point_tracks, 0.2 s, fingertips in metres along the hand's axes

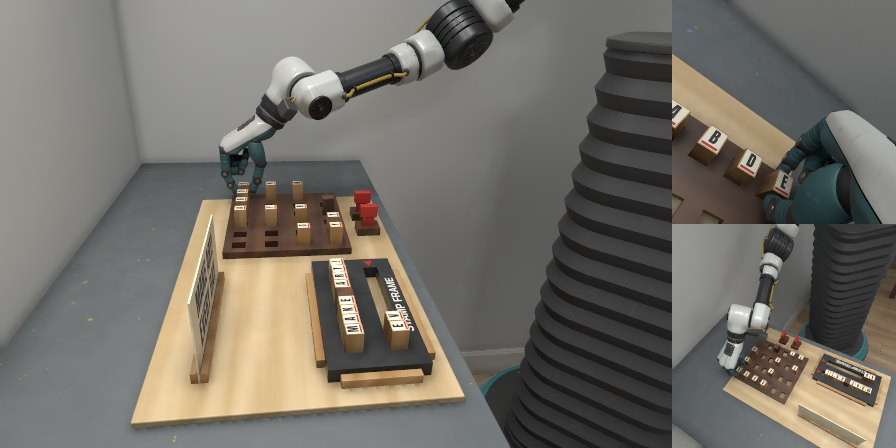R -180 -72 893, -3 89 45, -99 3 -12, 8, tips 15 29 124, 16 61 125, 6 43 73, -10 41 65, -21 39 59. Base. Camera 387, 3 -89 -45
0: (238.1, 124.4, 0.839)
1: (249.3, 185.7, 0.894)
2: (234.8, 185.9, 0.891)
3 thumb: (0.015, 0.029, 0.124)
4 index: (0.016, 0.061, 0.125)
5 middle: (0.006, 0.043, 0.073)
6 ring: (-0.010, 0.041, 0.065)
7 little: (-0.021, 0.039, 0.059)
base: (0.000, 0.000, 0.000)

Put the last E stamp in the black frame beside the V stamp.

0: (238.1, 124.1, 0.838)
1: (247.4, 185.5, 0.893)
2: (236.8, 185.7, 0.890)
3 thumb: (0.016, 0.040, 0.121)
4 index: (0.017, 0.050, 0.122)
5 middle: (0.006, 0.043, 0.070)
6 ring: (-0.010, 0.041, 0.062)
7 little: (-0.020, 0.039, 0.056)
base: (0.000, 0.000, 0.001)
